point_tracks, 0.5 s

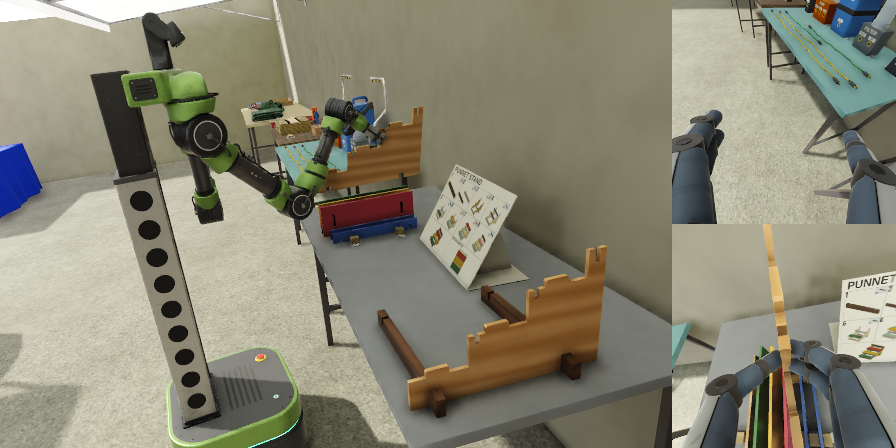R 165 -317 1712, 77 43 47, 26 46 -85, 2, tips 0 -9 144, 12 11 146, -12 11 146. L -477 -310 2209, 22 24 95, 98 -5 -22, 126, tips 0 75 145, 12 -74 147, -12 -74 147. Base. Camera 692, -12 -93 -35
0: (355.1, 119.6, 1.656)
1: (378.7, 136.0, 1.721)
2: (380.8, 137.8, 1.702)
3: (0.000, -0.009, 0.144)
4: (0.012, 0.011, 0.146)
5: (-0.012, 0.011, 0.146)
10: (223.2, 147.8, 2.096)
11: (248.9, 156.5, 2.194)
12: (220.4, 158.9, 2.225)
13: (0.000, 0.075, 0.145)
14: (0.012, -0.074, 0.147)
15: (-0.012, -0.074, 0.147)
base: (0.000, 0.000, 0.000)

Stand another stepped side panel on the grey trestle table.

0: (354.1, 125.5, 1.522)
1: (381.0, 142.6, 1.583)
2: (382.8, 144.5, 1.566)
3: (0.000, 0.017, 0.128)
4: (0.012, -0.013, 0.133)
5: (-0.012, -0.011, 0.135)
10: (223.1, 147.8, 2.096)
11: (248.9, 156.6, 2.194)
12: (220.3, 158.9, 2.225)
